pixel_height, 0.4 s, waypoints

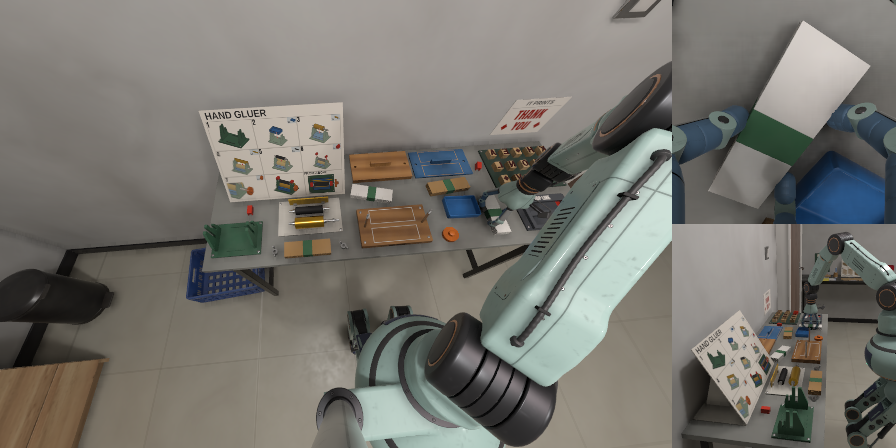R 548 680 378, 0 100 0, -100 0 -9, 65, tips 0 -37 147, 36 22 147, -36 22 147. Base. Camera 703, 0 90 44, 100 0 0

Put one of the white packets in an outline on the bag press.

R504203082500500500485t500512497i496492499m504492499 B500500500
